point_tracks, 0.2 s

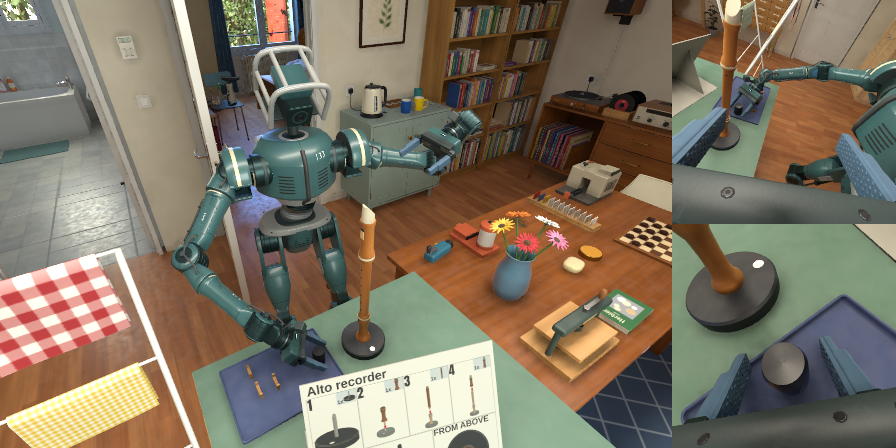R -41 374 1007, 77 50 39, 5 57 -82, 69. L 237 -184 1031, -79 59 -18, -55 -55 63, 110. Base. Camera 908, -2 -82 -57
0: (285.9, 338.3, 0.960)
1: (320.4, 340.6, 1.044)
2: (321.0, 367.8, 0.971)
10: (446.1, 137.8, 1.053)
11: (401.2, 150.9, 1.073)
12: (432.1, 170.1, 0.990)
base: (0.000, 0.000, 0.000)

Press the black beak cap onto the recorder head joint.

0: (285.9, 338.6, 0.959)
1: (320.5, 346.2, 1.028)
2: (321.0, 361.9, 0.986)
10: (446.1, 137.8, 1.053)
11: (401.3, 150.9, 1.073)
12: (432.2, 170.2, 0.990)
